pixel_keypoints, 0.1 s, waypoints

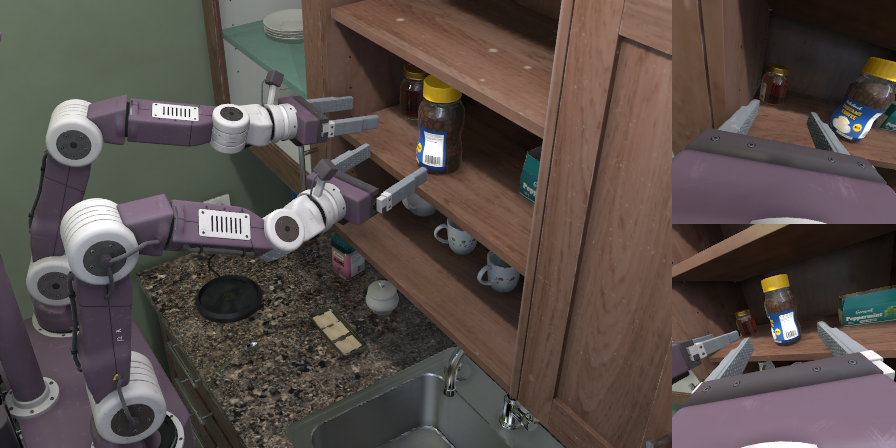R 91 -99 1317, 68 -44 59, 73 37 -57, 110. L 43 -209 1493, 87 -17 46, 48 48 -73, 83. Camera 1446, -3 -82 -57

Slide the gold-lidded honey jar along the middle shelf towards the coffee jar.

R507455501525391501585429501 L503344514569329523531303515
